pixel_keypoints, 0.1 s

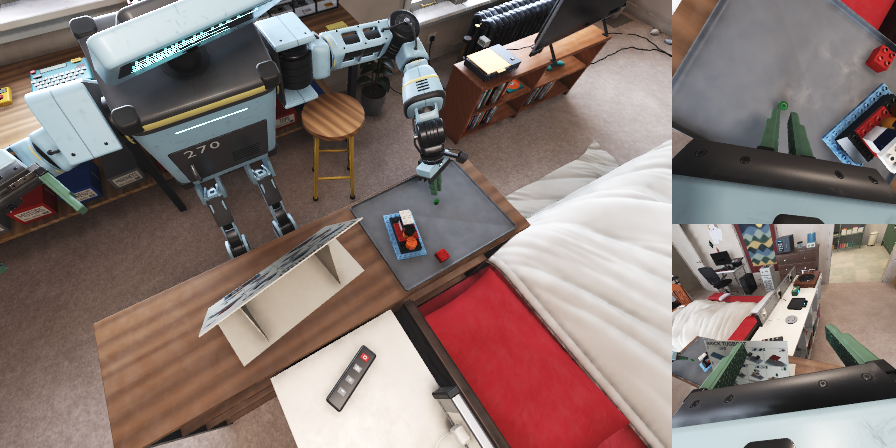R -432 14 453, 75 66 3, -59 69 -42, 110. L 324 -112 1013, 29 68 67, -66 65 -38, 13. Base. Camera 896, 1 -48 -87

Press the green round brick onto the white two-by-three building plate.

R143432500 L595405507596455506601445506 B500500500
